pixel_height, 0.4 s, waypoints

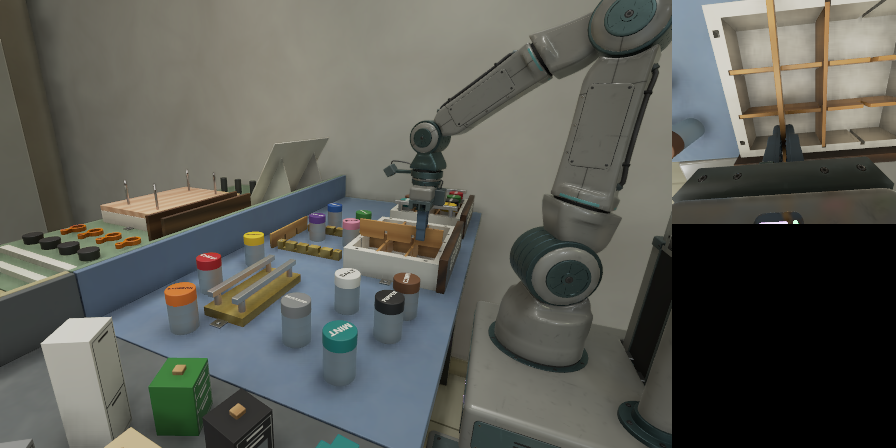R 205 268 780, 0 100 0, 42 0 91, 5. Base. Camera 363, 0 30 95, 100 -2 0

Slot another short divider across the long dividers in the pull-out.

R420235091500499500495 B500500500
